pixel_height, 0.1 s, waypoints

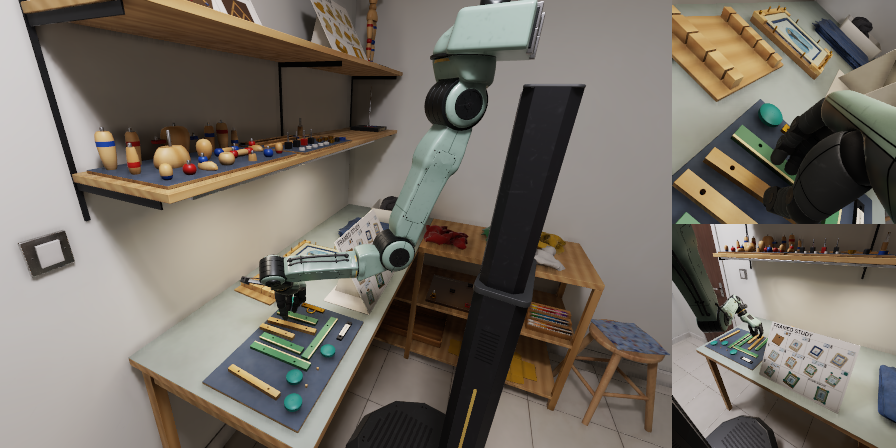R -142 666 855, 0 100 1, 29 -1 96, 25, tips 20 34 149, 30 79 150, 8 78 150, -13 48 79. Base. Camera 741, 1 38 93, 100 -3 0

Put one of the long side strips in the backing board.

R287314061499504500501t500500500i500499500r500500500 B500500500
